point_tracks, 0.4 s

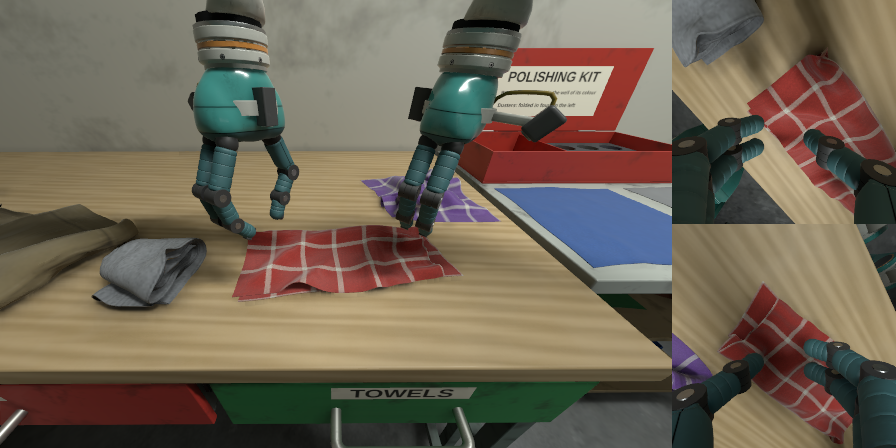R 109 -14 298, -9 85 52, -58 38 -72, 35, tips 0 -27 146, 12 25 147, -12 25 147. L -91 -10 287, 0 89 46, 59 -37 72, 34, tips 0 26 145, 12 -25 146, -12 -25 146. Base. Head 0 33. Camera 1055, 0 -84 -54
0: (458.0, 105.1, 0.236)
1: (429.6, 204.6, 0.318)
2: (415.8, 220.0, 0.279)
3: (0.000, -0.027, 0.146)
4: (0.012, 0.025, 0.147)
5: (-0.012, 0.025, 0.147)
10: (241.1, 101.9, 0.232)
11: (276.0, 207.1, 0.306)
12: (238.7, 222.6, 0.268)
13: (0.000, 0.026, 0.145)
14: (0.012, -0.025, 0.146)
15: (-0.012, -0.025, 0.146)
base: (0.000, 0.000, 0.000)
head: (0.000, 0.576)

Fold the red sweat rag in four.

0: (463.2, 108.4, 0.212)
1: (434.5, 213.5, 0.296)
2: (407.7, 227.3, 0.266)
3: (0.000, -0.027, 0.145)
4: (0.012, 0.026, 0.147)
5: (-0.012, 0.026, 0.146)
10: (264.0, 97.9, 0.256)
11: (295.5, 198.0, 0.325)
12: (257.0, 208.2, 0.295)
